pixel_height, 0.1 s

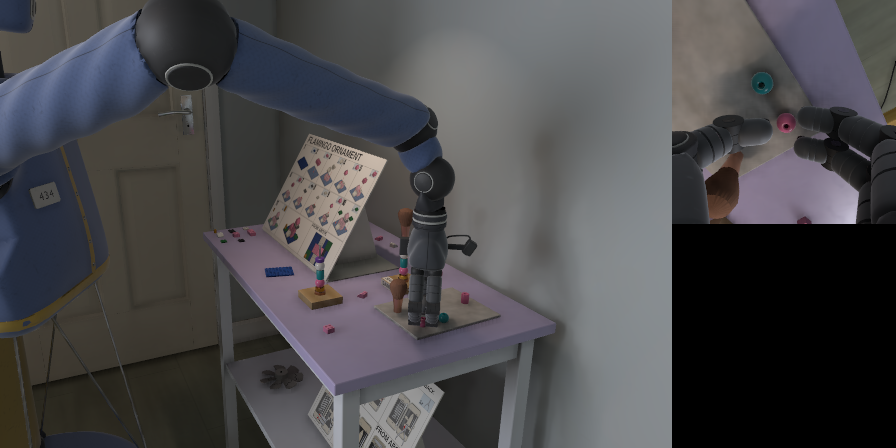R 164 484 960, -1 100 0, -17 0 -99, 20, tips 0 -22 159, 15 21 160, -15 20 160. Base. Camera 508, 0 30 95, 100 0 0

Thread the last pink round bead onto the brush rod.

R422321014500500500501t500500500i500500500m500500500
